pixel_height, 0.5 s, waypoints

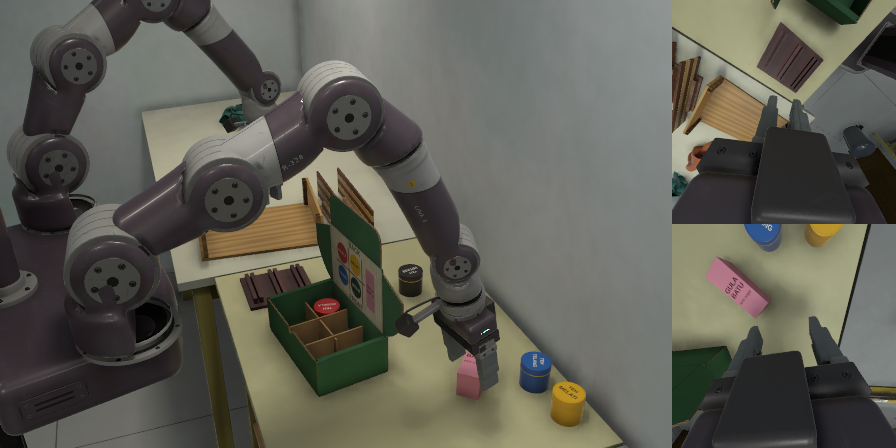R 178 714 860, 18 98 12, 48 1 -88, 68. L -160 610 1277, 0 100 -1, -74 -1 -67, 21. Base. Camera 821, -2 47 88, 100 4 0

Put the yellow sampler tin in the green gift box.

R573369089505504490500 L269194211500500500500 B500500500
